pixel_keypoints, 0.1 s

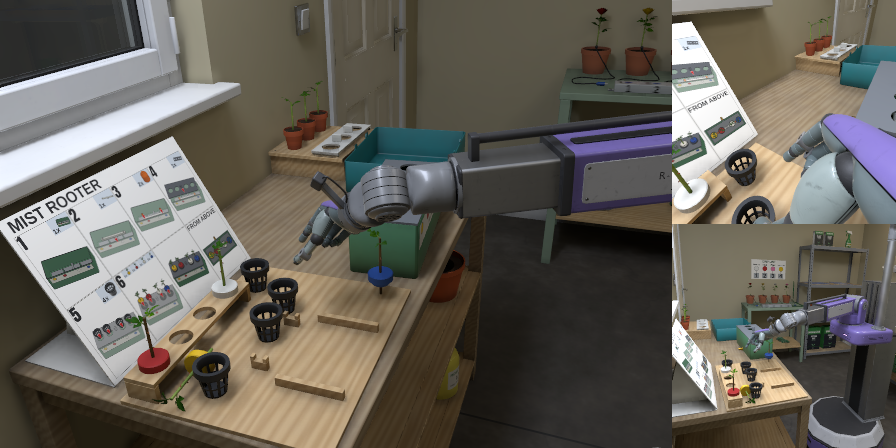R -59 40 1030, -62 70 35, 4 -42 91, 38, tips 15 8 122, 15 87 122, 7 36 87, -8 32 78, -18 32 70. Camera 616, -5 -90 -44

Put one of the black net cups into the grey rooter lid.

R500484495455568496460541500t500500500i500500500m500500499r500500499l500500501
